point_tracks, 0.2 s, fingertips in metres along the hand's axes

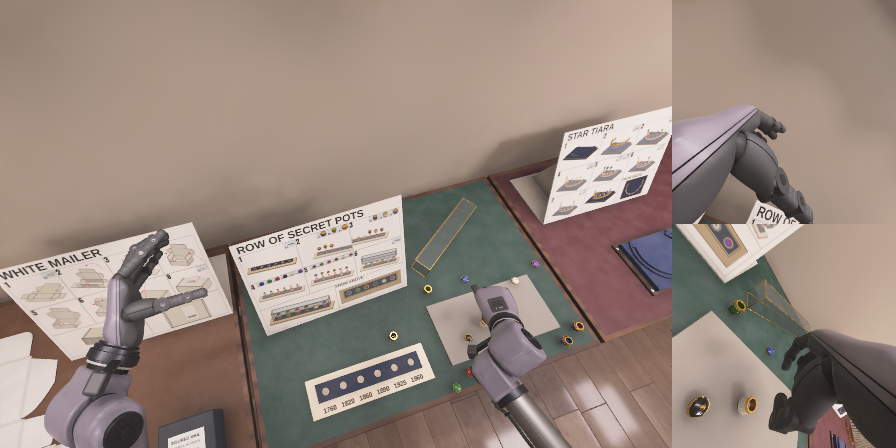R 392 217 791, 42 35 84, -17 -87 45, 19, tips 15 23 108, 23 70 110, 5 44 74, -11 40 66, -27 38 59. L -257 68 503, 73 -52 45, 62 77 -12, 96, tips 15 12 123, 26 -105 124, 5 -106 125, -16 -106 122, -40 -102 103. Base. Head -17 60. Camera 877, 0 -50 -87
0: (486.0, 300.7, 0.691)
1: (489.5, 314.7, 0.783)
2: (483.6, 299.7, 0.800)
3 thumb: (0.015, 0.023, 0.108)
4 index: (0.023, 0.070, 0.110)
5 middle: (0.005, 0.044, 0.074)
6 ring: (-0.011, 0.040, 0.066)
7 little: (-0.027, 0.038, 0.059)
10: (100.1, 311.6, 0.449)
11: (198.6, 292.7, 0.496)
12: (158.9, 236.8, 0.510)
13 thumb: (0.015, 0.012, 0.123)
14 index: (0.026, -0.105, 0.124)
15 middle: (0.005, -0.106, 0.125)
16 ring: (-0.016, -0.106, 0.122)
17 little: (-0.040, -0.102, 0.103)
base: (0.000, 0.000, 0.000)
head: (-0.300, 1.050)

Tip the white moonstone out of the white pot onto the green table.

0: (477.3, 311.0, 0.708)
1: (494.0, 319.7, 0.788)
2: (487.6, 304.7, 0.806)
5 middle: (0.005, 0.044, 0.073)
6 ring: (-0.012, 0.040, 0.066)
